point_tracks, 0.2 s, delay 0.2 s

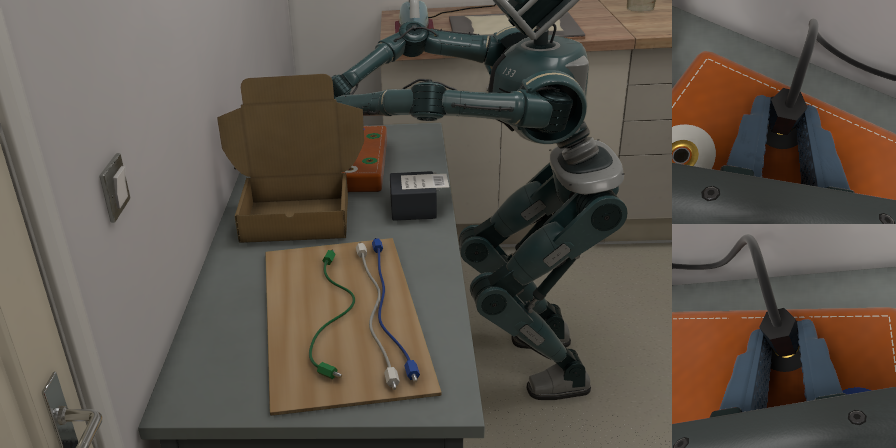R -154 -265 2258, -77 60 21, -13 -47 87, 21. L -172 -182 2110, -75 62 23, -14 -48 87, 22. Base. Camera 1730, -7 -87 -49
0: (313.9, 106.4, 2.232)
1: (283.0, 134.9, 2.240)
2: (282.0, 129.7, 2.276)
10: (304.7, 128.1, 2.083)
11: (271.7, 153.6, 2.128)
12: (272.7, 159.7, 2.092)
base: (0.000, 0.000, 0.000)

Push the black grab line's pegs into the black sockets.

0: (313.3, 107.4, 2.234)
1: (282.4, 134.9, 2.251)
2: (281.9, 132.3, 2.268)
10: (304.5, 128.8, 2.084)
11: (272.1, 156.1, 2.120)
12: (272.6, 159.1, 2.103)
